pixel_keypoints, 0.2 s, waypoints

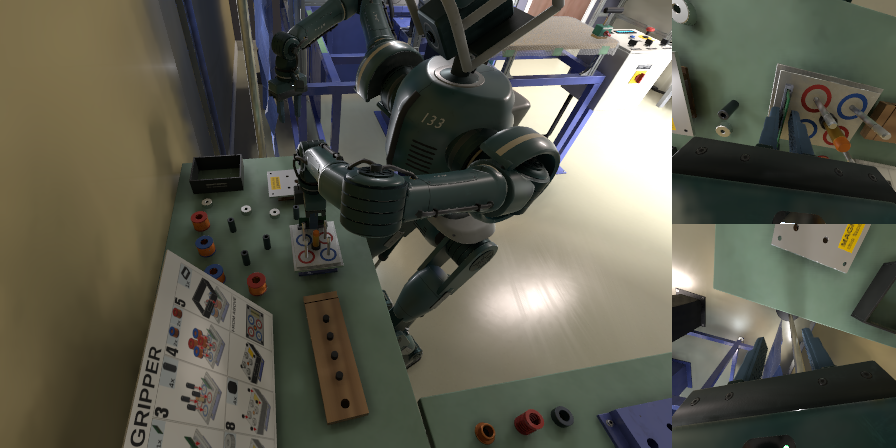R -147 -345 1091, -4 68 73, -75 46 -48, 50. L -60 -9 889, -6 67 74, 16 74 -66, 14. Base. Camera 728, 4 -68 -73

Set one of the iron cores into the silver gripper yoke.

R451281500 L476435486
